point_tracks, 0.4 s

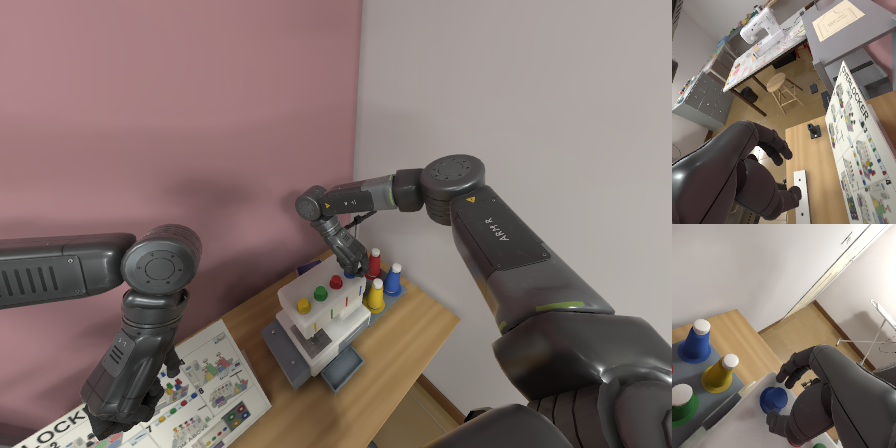R 42 124 642, 0 77 64, 86 33 -40, 37, tips 15 21 124, 24 73 125, 7 73 125, -10 40 66, -21 39 60. L -267 243 330, 0 77 64, 49 -56 67, 35, tips 16 -22 124, 24 -71 126, 6 -72 125, -10 -40 66, -22 -40 59. Base. Camera 781, 0 -77 -64
0: (351.6, 235.6, 0.565)
1: (341.0, 262.3, 0.653)
2: (358.4, 270.4, 0.631)
3: (0.015, 0.021, 0.124)
4: (0.024, 0.073, 0.125)
5: (0.007, 0.073, 0.125)
6: (-0.010, 0.040, 0.066)
7: (-0.021, 0.039, 0.060)
10: (99.2, 356.3, 0.253)
11: (172.1, 369.1, 0.348)
12: (133.9, 408.3, 0.312)
13: (0.016, -0.022, 0.124)
14: (0.024, -0.071, 0.126)
15: (0.006, -0.072, 0.125)
16: (-0.010, -0.040, 0.066)
17: (-0.022, -0.040, 0.059)
base: (0.000, 0.000, 0.000)

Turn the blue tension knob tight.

0: (351.7, 236.7, 0.568)
1: (344.0, 264.4, 0.652)
2: (355.4, 269.9, 0.637)
3: (0.015, 0.032, 0.124)
4: (0.024, 0.061, 0.125)
5: (0.007, 0.062, 0.125)
6: (-0.010, 0.040, 0.065)
10: (99.0, 356.4, 0.253)
11: (171.9, 369.2, 0.348)
12: (133.9, 408.3, 0.312)
14: (0.024, -0.071, 0.125)
17: (-0.021, -0.040, 0.059)
